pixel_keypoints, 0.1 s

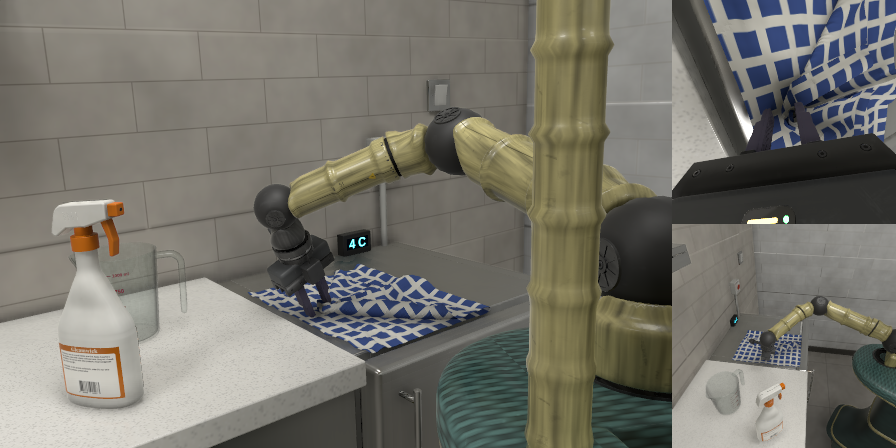R -35 148 1115, 29 79 54, 71 -55 44, 30. Camera 401, -5 -98 -21

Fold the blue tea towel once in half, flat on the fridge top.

R458532497467620494489594497
